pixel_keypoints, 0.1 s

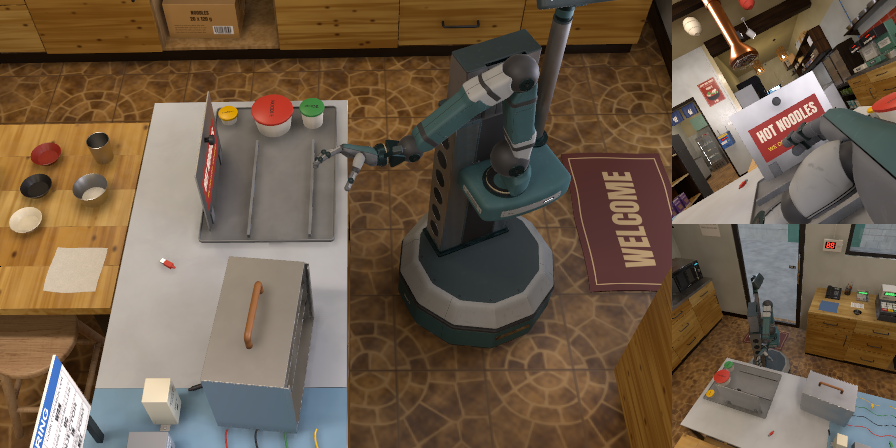R -9 -134 2150, -63 72 -28, -77 -60 19, 95, tips 15 -8 124, 21 102 125, 4 102 125. Base. Camera 1775, -3 -60 -80

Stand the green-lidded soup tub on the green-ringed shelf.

R523362516508421513479385521t500500500i500500500m500499501 B500500500
